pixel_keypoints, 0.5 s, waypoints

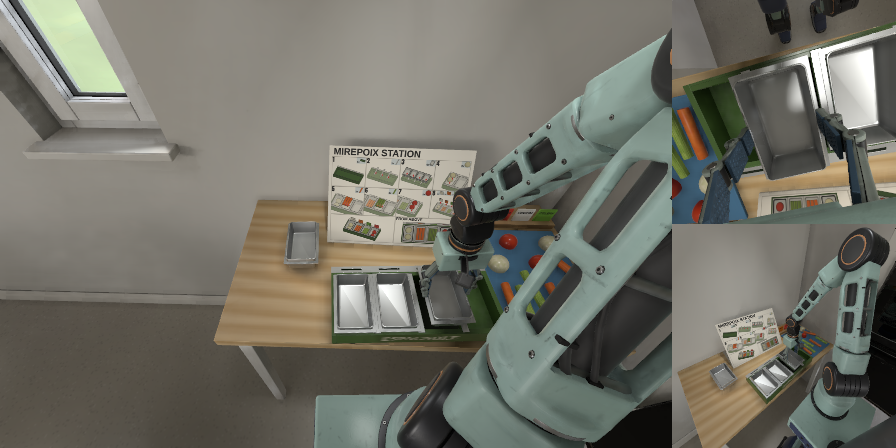R 266 156 684, 8 67 73, -100 6 5, 86. Base. Camera 1578, 0 -67 -74

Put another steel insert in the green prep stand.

R621552506628595507587597504 B500500500
